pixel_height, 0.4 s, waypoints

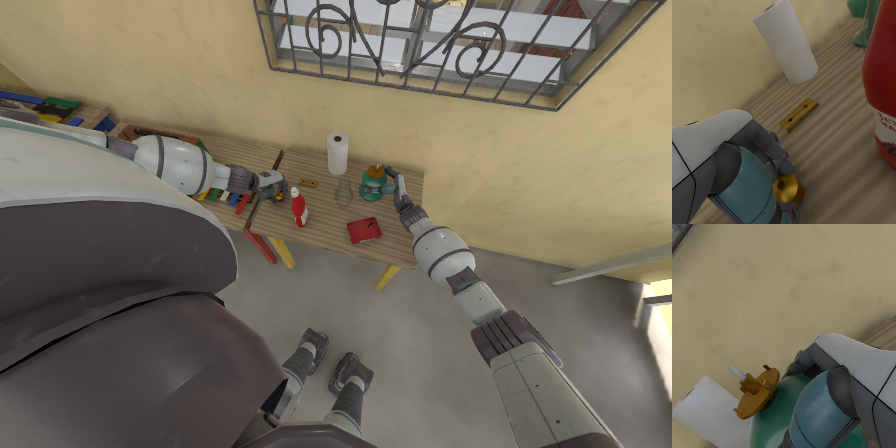R 160 750 596, -81 26 52, 54 1 84, 99, tips 21 -9 153, 29 111 155, 6 109 155. L -249 805 549, 1 100 -1, -48 -1 -88, 31, tips 21 -32 153, 34 -84 155, 9 -84 154. Base. Camera 834, 0 89 45, 100 0 0

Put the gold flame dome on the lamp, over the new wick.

R373178084500500500485t500534504i500469498m501486499 L279184101501482500485t501487498i499509499m500505499 B500500500
